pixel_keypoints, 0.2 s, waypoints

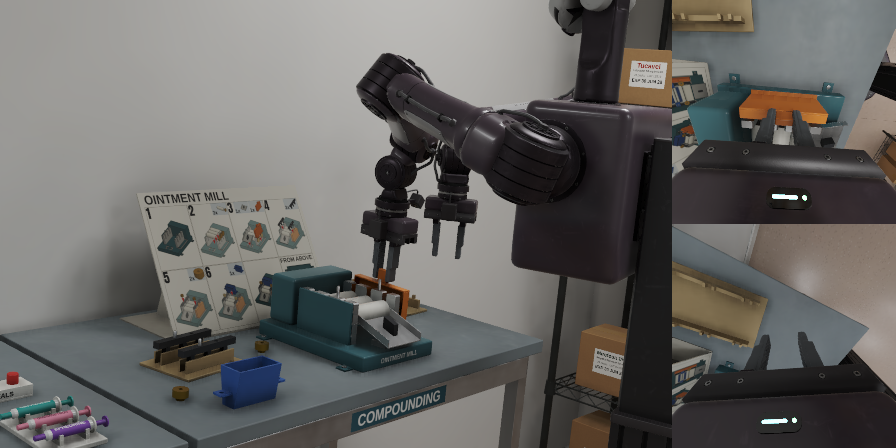R 245 62 2107, -8 98 17, 97 12 -23, 40. L 97 100 1910, -10 98 19, 71 21 -67, 23. Base. Camera 549, 8 -98 -17

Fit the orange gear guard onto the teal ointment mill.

R614460500596537500622542500 L551488498552577499539571497 B500500500
